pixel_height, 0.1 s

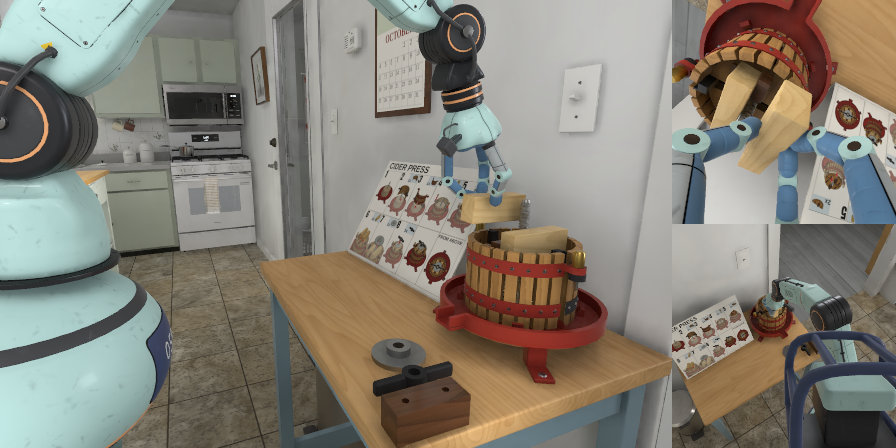R 240 106 656, 28 95 15, -38 -3 93, 21, tips 0 -30 146, 9 9 142, -9 9 142. Base. Camera 351, 0 22 97, 100 2 0

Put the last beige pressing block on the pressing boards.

R490194243497502498485t500526488i504483497m496482497 B500500500
